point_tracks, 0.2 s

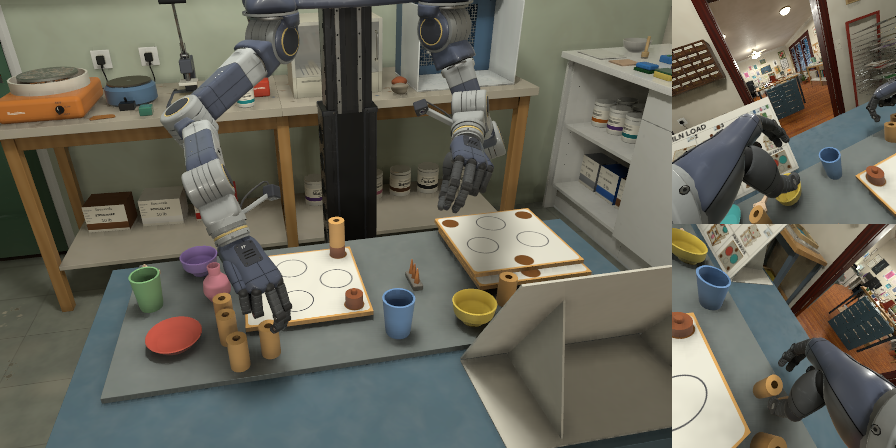R -116 151 877, 3 87 49, 64 35 -68, 50, tips 15 14 124, 24 79 126, 6 79 125, -10 40 66, -21 39 60. L 202 -37 944, -30 95 3, -6 -5 100, 49, tips 15 -15 124, 23 -79 125, 7 -79 125, -10 -40 66, -22 -39 59. Base. Camera 649, -3 -88 -48
0: (259.1, 252.6, 0.818)
1: (255.2, 303.3, 0.900)
2: (278.2, 322.8, 0.853)
3: (0.015, 0.014, 0.124)
4: (0.024, 0.079, 0.126)
5: (0.006, 0.079, 0.125)
6: (-0.010, 0.040, 0.066)
7: (-0.021, 0.039, 0.060)
10: (466.8, 139.1, 0.940)
11: (441.2, 202.2, 0.978)
12: (451.7, 202.8, 0.910)
13: (0.015, -0.015, 0.124)
14: (0.023, -0.079, 0.125)
15: (0.007, -0.079, 0.125)
16: (-0.010, -0.040, 0.066)
17: (-0.022, -0.039, 0.059)
base: (0.000, 0.000, 0.000)

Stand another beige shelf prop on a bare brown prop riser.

0: (259.2, 252.7, 0.819)
1: (255.3, 303.2, 0.901)
2: (278.4, 323.0, 0.853)
7: (-0.021, 0.039, 0.059)
10: (469.3, 145.8, 0.940)
11: (449.5, 210.1, 0.980)
12: (459.7, 211.3, 0.911)
17: (-0.021, -0.039, 0.059)
